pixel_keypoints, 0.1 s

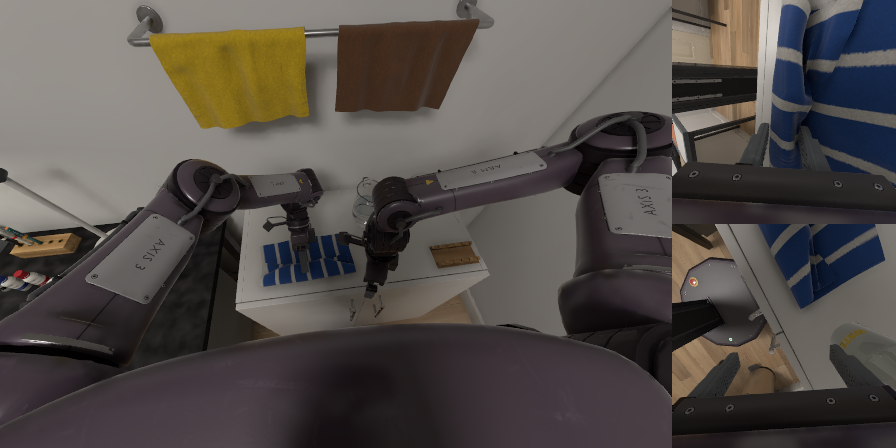R 98 133 607, -1 54 84, 23 -82 53, 110. L -96 129 699, 11 96 27, -12 -26 96, 36. Base. Camera 1041, 0 -54 -84

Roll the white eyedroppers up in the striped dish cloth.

R542543500 L462506495468553507468567495 B500500500
